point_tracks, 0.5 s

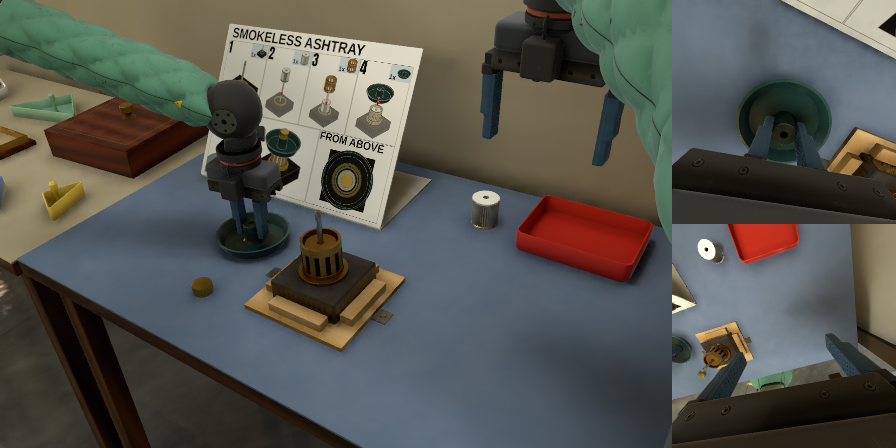R 219 -91 631, 6 83 55, 78 31 -55, 110. L -139 6 993, 7 83 55, 90 19 -39, 29. Base. Camera 570, -7 -83 -55
0: (558.5, 21.4, 0.565)
1: (486.0, 124.0, 0.667)
2: (605.6, 151.9, 0.595)
10: (240.5, 162.6, 0.927)
11: (264.1, 229.6, 0.984)
12: (239.1, 223.9, 1.003)
base: (0.000, 0.000, 0.000)

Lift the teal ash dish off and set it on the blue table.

0: (558.3, 21.3, 0.565)
1: (486.0, 124.0, 0.667)
2: (605.5, 151.8, 0.595)
10: (240.7, 163.3, 0.928)
11: (269.2, 231.3, 0.981)
12: (234.5, 223.4, 1.007)
